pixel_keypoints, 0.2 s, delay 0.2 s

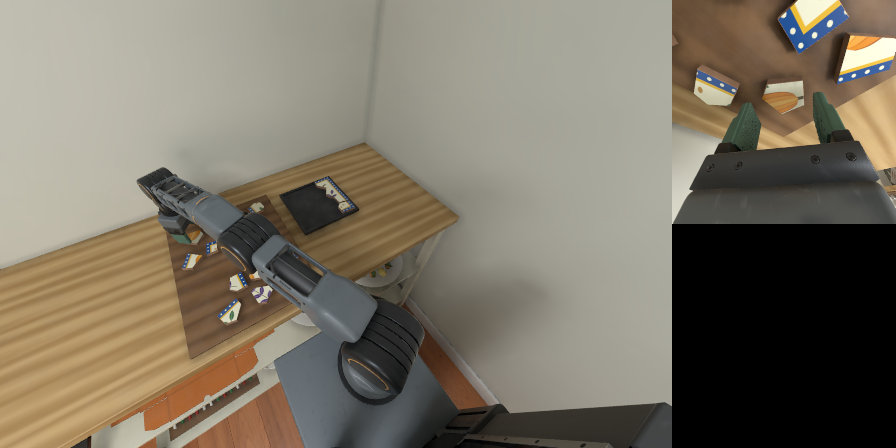R -465 20 757, -6 64 77, -7 76 -64, 66. Base. Camera 646, 0 -64 -76

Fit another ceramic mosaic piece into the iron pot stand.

R337468503360495499348522507 B500500500
